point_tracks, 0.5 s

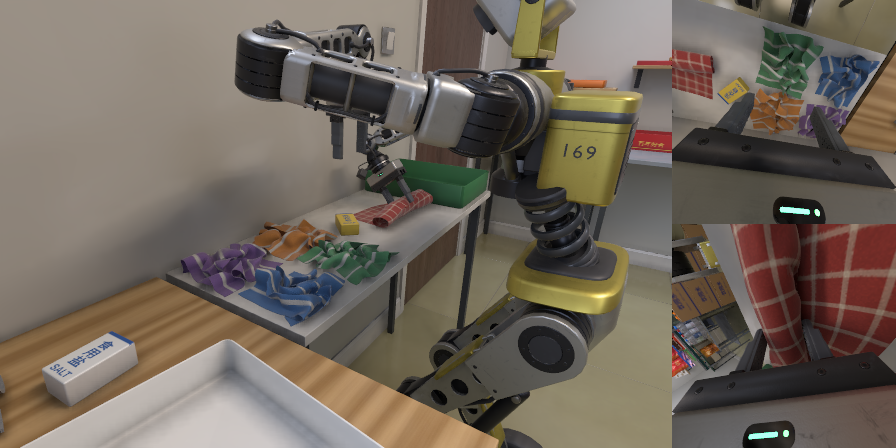R 201 -63 1245, 50 86 -6, -64 42 64, 49. L 30 -157 869, -1 94 35, -58 28 -77, 79. Base. Camera 413, 1 -94 -35
0: (381.3, 168.3, 1.252)
1: (410.2, 196.8, 1.222)
2: (393.1, 207.2, 1.267)
10: (350.2, 89.2, 0.827)
11: (335.6, 152.4, 0.831)
12: (361.3, 145.7, 0.907)
base: (0.000, 0.000, 0.000)

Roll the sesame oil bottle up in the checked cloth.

0: (384.5, 166.3, 1.244)
1: (416.3, 194.3, 1.209)
2: (391.0, 207.8, 1.272)
10: (350.3, 89.1, 0.827)
11: (335.6, 152.3, 0.831)
12: (361.4, 145.5, 0.907)
